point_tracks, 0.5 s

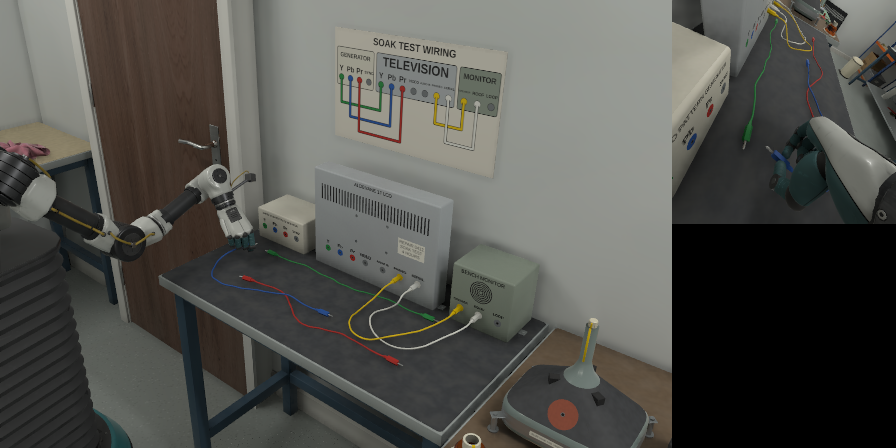R -258 73 1860, 7 81 58, 55 46 -70, 1, tips 22 34 106, 19 55 108, 6 46 62, -10 44 56, -22 42 50. Base. Camera 1703, 0 -90 -44
0: (239.1, 214.4, 1.790)
1: (244.1, 246.6, 1.867)
2: (247.4, 250.1, 1.852)
3: (0.022, 0.034, 0.106)
4: (0.019, 0.055, 0.108)
5: (0.006, 0.046, 0.062)
6: (-0.010, 0.044, 0.056)
7: (-0.022, 0.042, 0.050)
base: (0.000, 0.000, 0.000)

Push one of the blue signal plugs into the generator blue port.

0: (244.6, 210.7, 1.803)
1: (248.3, 243.8, 1.877)
2: (252.2, 246.7, 1.864)
3: (0.022, 0.045, 0.100)
4: (0.020, 0.046, 0.102)
5: (0.006, 0.046, 0.061)
